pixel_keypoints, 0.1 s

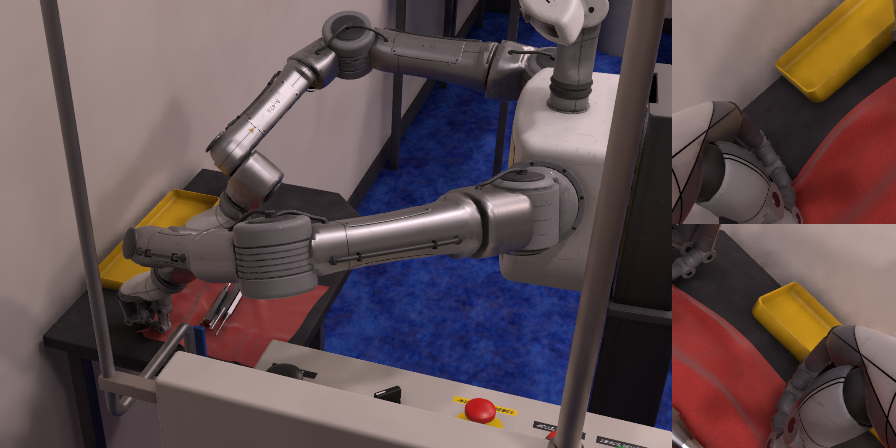R -251 93 1829, 0 84 54, -99 -6 9, 0, tips 18 44 122, 20 58 123, 7 46 80, -11 44 71. L -325 184 1688, 0 84 54, 90 24 -37, 0, tips 19 -45 121, 20 -57 122, 7 -49 68, -11 -46 60. Base. Camera 1067, 1 -84 -54

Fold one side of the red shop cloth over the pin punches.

R365493501375573501365572501t501505500i500496500m500500500r500500500 L310572500t502479490i503518489m500500500r500501500
